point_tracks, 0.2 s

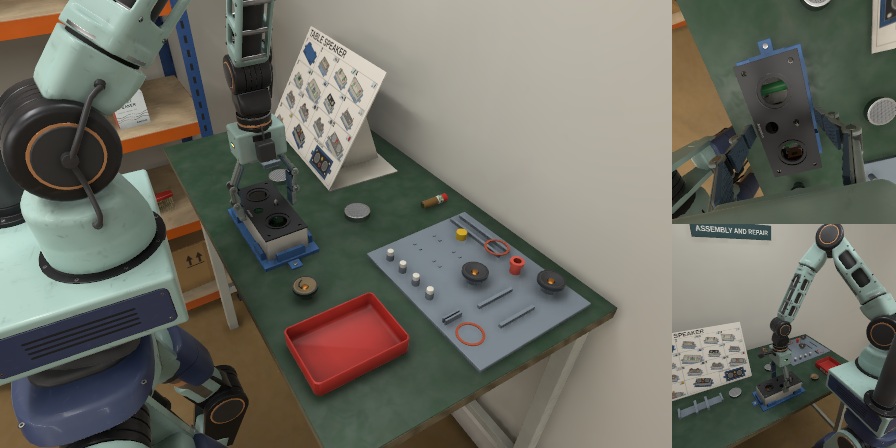R -144 -41 972, 3 79 62, 88 -32 36, 101. Base. Camera 635, -3 -79 -62
0: (258.4, 152.5, 0.898)
1: (238.3, 212.2, 0.950)
2: (292.3, 194.6, 0.994)
base: (0.000, 0.000, 0.000)

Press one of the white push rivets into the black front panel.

0: (258.1, 152.4, 0.897)
1: (237.9, 212.2, 0.950)
2: (292.4, 194.3, 0.994)
